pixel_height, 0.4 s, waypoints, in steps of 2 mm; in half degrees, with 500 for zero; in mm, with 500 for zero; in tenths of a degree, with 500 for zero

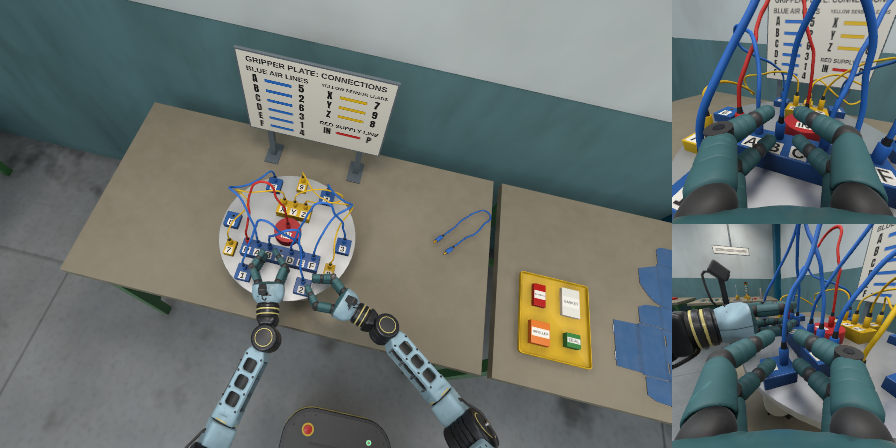R 6 1007 276, -85 -1 52, 52 -1 85, 18, tips 18 -17 131, 19 17 131, -19 17 131, -19 -17 131. L -113 998 354, -3 -2 100, 100 -8 3, 18, tips 18 17 131, 19 -17 131, -19 -17 131, -19 18 131. Base. Camera 1939, 6 91 41, 100 -7 0

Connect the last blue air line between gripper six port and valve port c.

R341301484499497497499t500500500i500500500m500499500r500501500 L267297480501507502499t500500500i500500500m500500501r500500500 B500500500
